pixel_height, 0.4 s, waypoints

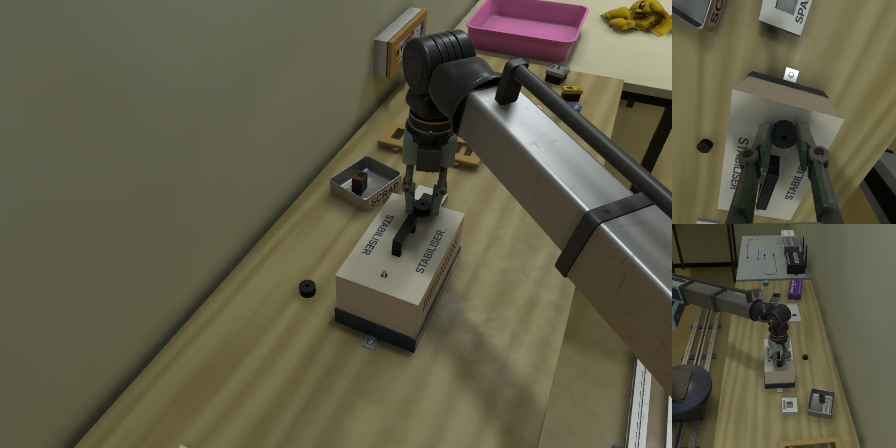R 121 514 621, 0 100 0, 99 0 -16, 25. Camera 639, -2 67 75, 100 3 0

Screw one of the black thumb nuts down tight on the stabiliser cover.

R421203121500616500475
